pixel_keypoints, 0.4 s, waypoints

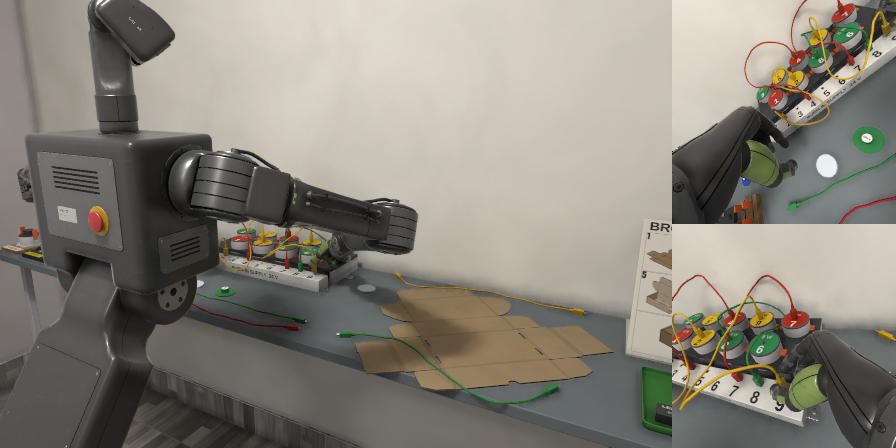R -56 104 1396, -66 54 53, 49 -22 84, 11, tips 16 29 124, 15 65 126, 6 44 70, -10 40 62, -21 39 57. L -399 14 1369, -8 95 31, -49 23 -84, 9, tips 15 -30 124, 15 -64 125, 6 -44 74, -10 -40 66, -21 -39 60. Base. Camera 1339, 0 -97 -26

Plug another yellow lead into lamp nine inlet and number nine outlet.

R507520500477556502481552497t500505500i501493500m500500504r500500504l501501502 L356444500353507503359504498t500500500i500500500m500500500l500500500 B500500500
